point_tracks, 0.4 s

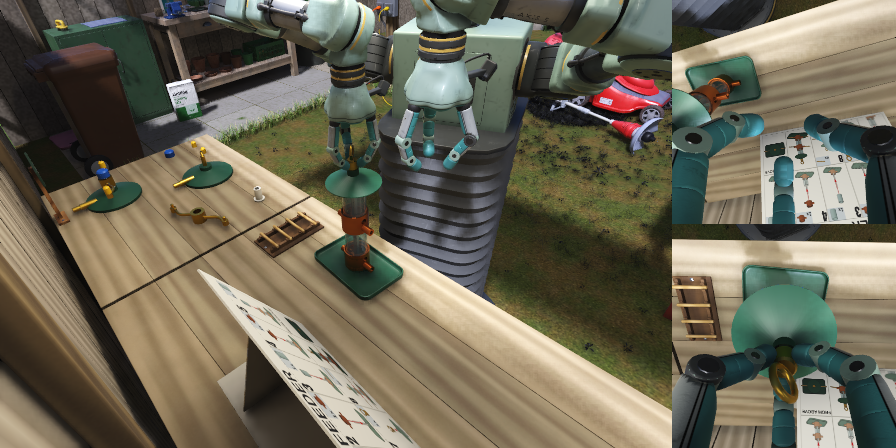R 32 -126 768, 7 79 61, 22 59 -78, 17, tips 0 -16 147, 14 8 147, -15 8 147. L 149 -105 613, 7 79 61, 83 29 -47, 39, tips 0 28 146, 24 -14 147, -24 -14 146. Base. Camera 663, -7 -79 -61
0: (348.2, 98.2, 0.695)
1: (348.8, 154.2, 0.782)
2: (353.6, 162.8, 0.754)
3: (0.000, -0.016, 0.147)
4: (0.014, 0.008, 0.147)
5: (-0.015, 0.008, 0.147)
10: (437.7, 78.0, 0.540)
11: (448.9, 160.1, 0.599)
12: (412.9, 152.0, 0.627)
13: (0.000, 0.028, 0.146)
14: (0.024, -0.014, 0.147)
15: (-0.024, -0.014, 0.146)
base: (0.000, 0.000, 0.000)

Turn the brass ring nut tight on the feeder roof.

0: (348.0, 98.4, 0.695)
1: (353.4, 156.0, 0.776)
2: (348.8, 161.1, 0.761)
3: (0.000, -0.009, 0.143)
4: (0.006, 0.004, 0.142)
5: (-0.004, 0.001, 0.142)
10: (437.7, 77.9, 0.540)
11: (449.0, 160.1, 0.599)
12: (412.7, 152.0, 0.627)
13: (0.000, 0.027, 0.146)
15: (-0.025, -0.015, 0.146)
